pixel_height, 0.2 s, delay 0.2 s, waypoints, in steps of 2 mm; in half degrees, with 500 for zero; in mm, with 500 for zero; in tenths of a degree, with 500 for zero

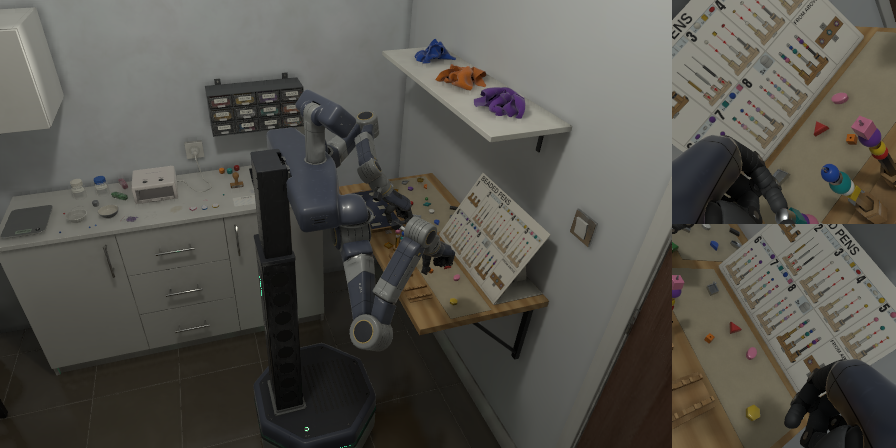R 294 996 1197, 0 100 0, 70 0 72, 13, tips 17 27 106, 18 66 108, 6 43 74, -10 40 66, -21 39 59. L 228 1048 1514, 0 100 0, -100 0 7, 1, tips 20 -35 106, 18 -57 107, 7 -45 63, -10 -43 56, -22 -42 51. Base. Camera 2062, 0 57 82, 100 0 0

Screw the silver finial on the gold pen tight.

R431268533500500500500i500500500m500500500r500500500l500500500 L398223507500523499499t500485491i504516490m500500500r500500500l501501501 B500500500
